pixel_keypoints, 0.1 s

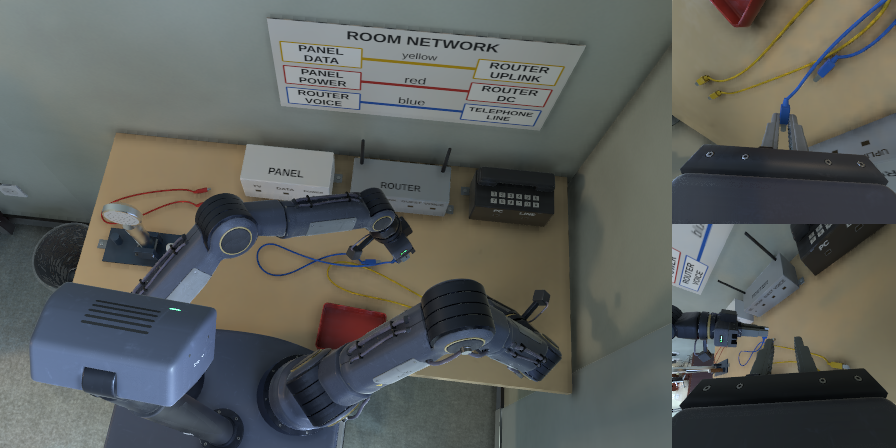R 289 141 1336, -34 -45 83, 76 39 52, 29. L 152 67 1461, 34 43 84, -48 -68 55, 12. Base. Camera 1471, -1 -39 -92

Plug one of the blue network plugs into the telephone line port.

R666647500 L554511496571540491576548495 B500500500
